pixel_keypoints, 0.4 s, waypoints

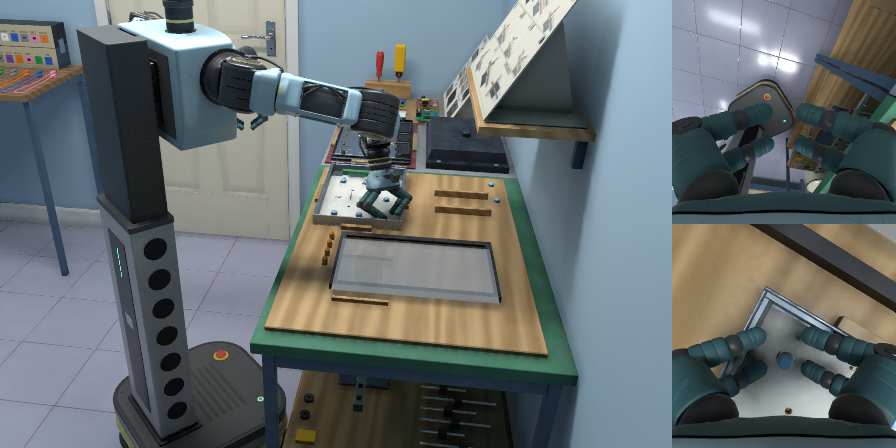R 134 -11 1622, 14 98 12, -92 18 -34, 28, tips 19 -22 109, 19 22 109, -19 24 108, -19 -24 109. L -276 -292 1940, -2 88 47, 99 -4 11, 19, tips 19 18 109, 19 -17 109, -19 -17 109, -19 17 109. Base. Camera 777, 2 -88 -47

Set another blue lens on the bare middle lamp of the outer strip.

R539406464552473477532478475t500500500i500500500m500499501r500501500 L409303500415359500406359500t500500500i500500500m500500500r500500500 B500500500
